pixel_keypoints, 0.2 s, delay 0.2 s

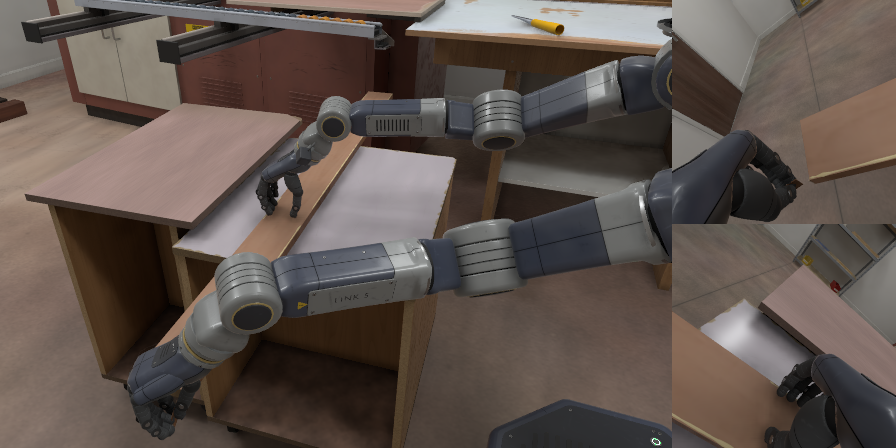R -115 -30 1116, 0 86 51, -96 -15 25, 37, tips 15 21 125, 21 73 126, 4 75 126, -12 75 122, -27 77 109. L -211 244 690, -1 86 52, 100 0 2, 0, tips 16 -42 124, 21 -52 126, 5 -53 125, -12 -47 122, -27 -49 109. Camera 1200, 0 -86 -51

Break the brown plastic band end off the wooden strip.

R443396500469479495427471505t500480499i500523499m500517500r500510500l500509500 L335666485357769486341770486t503478490i499514493m500508496r500500500l499499500
